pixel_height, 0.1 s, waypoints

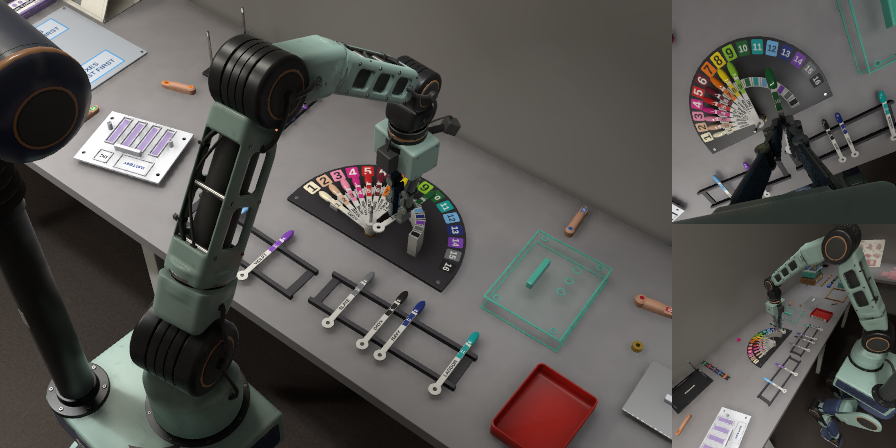R 116 1117 996, -1 100 0, 63 0 -77, 9. Base. Camera 1238, 0 76 65, 100 0 0

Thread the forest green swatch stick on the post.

R394189112501506500491 B499501500
